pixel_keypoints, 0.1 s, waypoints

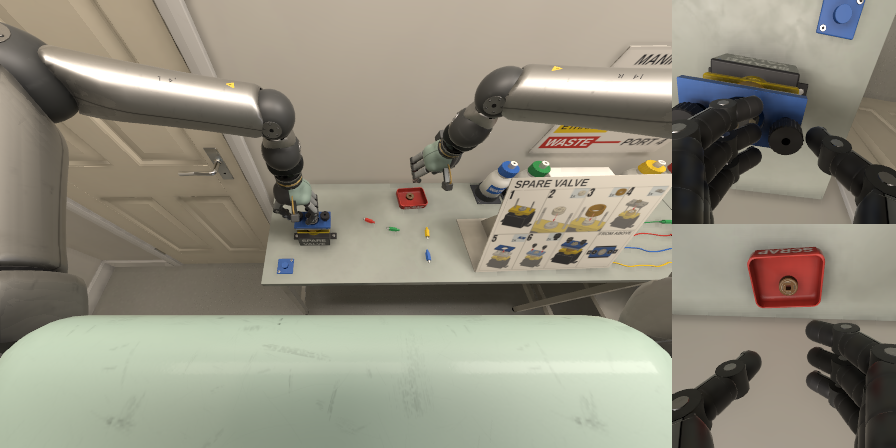R 275 -159 680, 3 15 99, -99 11 1, 35, tips 0 -27 145, 23 25 146, 0 26 147, -23 25 146. L -106 -26 639, 0 50 87, -99 9 -6, 34, tips 0 26 145, 23 -25 147, 0 -25 147, -23 -25 146. Base. Head 0 60. Camera 681, 0 -50 -87

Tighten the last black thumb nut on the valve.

R607393501t500500500i500500500m500500500r500500500 L455445500454495485470474515t500500500i500500500m500500500r500500500 B500501500 E499499
